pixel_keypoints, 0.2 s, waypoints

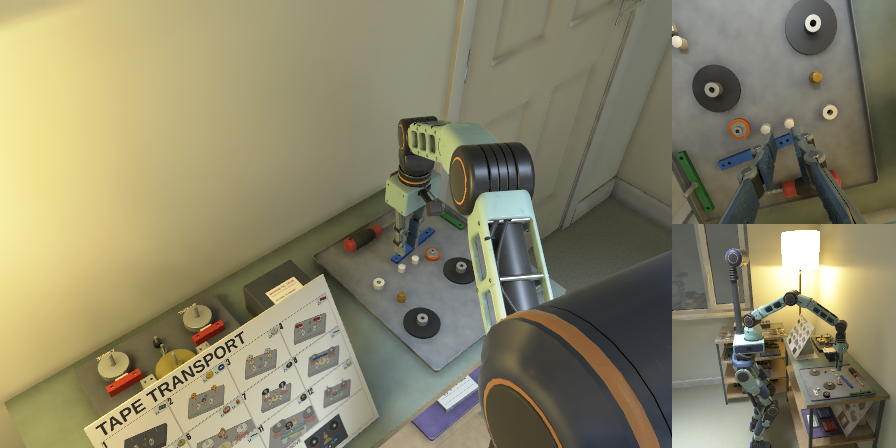R 151 39 1354, 0 72 70, -78 44 -45, 24. Base. Camera 1056, 0 -72 -70

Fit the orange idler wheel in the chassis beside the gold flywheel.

R592459518594514517579528517 B500501500
